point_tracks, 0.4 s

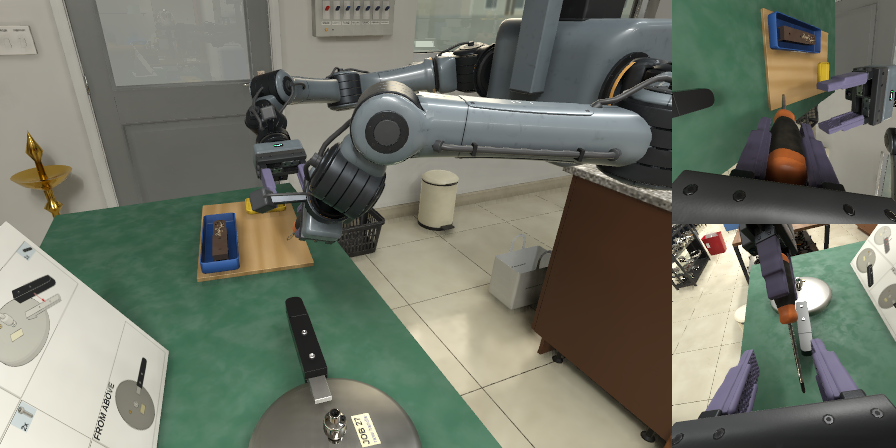R -81 -52 756, 32 79 -52, -93 17 -32, 58. L -48 -3 657, -29 22 93, 7 -97 25, 30. Base. Camera 499, 0 -89 -45
0: (275.3, 149.4, 0.819)
1: (311.3, 191.9, 0.769)
2: (270.6, 198.1, 0.744)
10: (325.6, 200.4, 0.546)
11: (306.5, 206.0, 0.663)
12: (303.8, 236.0, 0.651)
base: (0.000, 0.000, 0.000)

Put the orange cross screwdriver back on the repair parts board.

0: (275.2, 149.8, 0.818)
1: (311.3, 192.2, 0.768)
2: (270.6, 198.6, 0.744)
10: (326.6, 233.0, 0.595)
11: (303.4, 221.6, 0.706)
12: (304.8, 233.1, 0.709)
